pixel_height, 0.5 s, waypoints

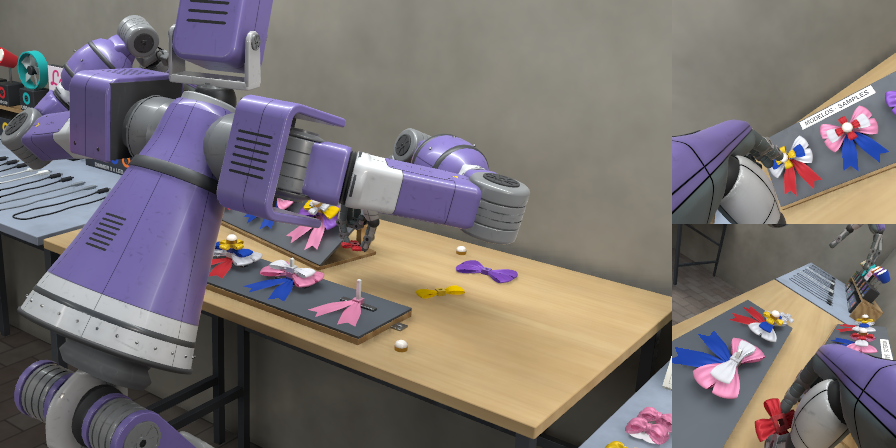R 53 594 1670, -7 100 -6, -80 -2 60, 14, tips 15 27 124, 15 67 126, 7 44 73, -10 41 64. L -312 440 1950, 0 100 0, -62 0 -78, 96, tips 15 12 123, 21 -106 124, 4 -106 125, -13 -107 122. Base. Camera 690, 1 32 95, 100 -3 0

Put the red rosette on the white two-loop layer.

R293232115508428496497t500501500i500498500m500500500r500500501 L183125249
